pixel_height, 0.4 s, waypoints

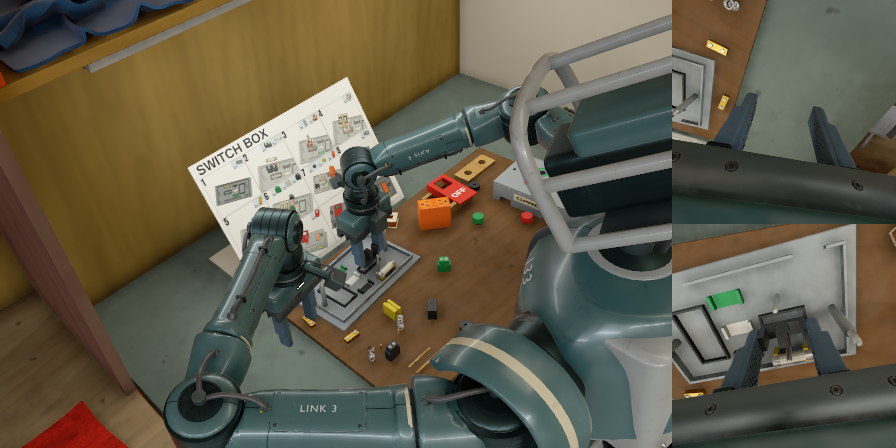R -42 902 969, 0 100 0, 67 0 75, 44. L -159 814 714, -1 100 0, -59 0 -81, 53. Base. Camera 957, -8 64 76, 99 12 0

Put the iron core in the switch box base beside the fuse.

R367255045500499500495 L297325143 B500500500
